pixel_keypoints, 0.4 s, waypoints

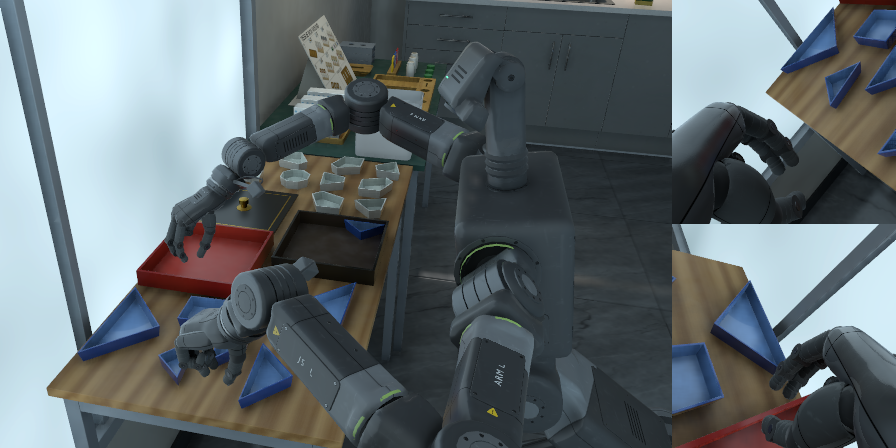R -295 59 1298, -15 90 41, -83 11 -55, 22, tips 15 28 125, 23 65 126, 6 65 125, -10 40 66, -21 39 60. L -168 209 906, -6 85 53, 84 33 -44, 22, tips 15 -28 124, 24 -65 125, 6 -65 125, -10 -40 66, -22 -39 59. Base. Camera 797, 2 -87 -49

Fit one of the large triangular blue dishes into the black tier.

R319522465327600466303605462t500499500i500500500m500500500l500500500 L340652455360759460336752447t500500500i500500500m500500500l500500500 B500500500
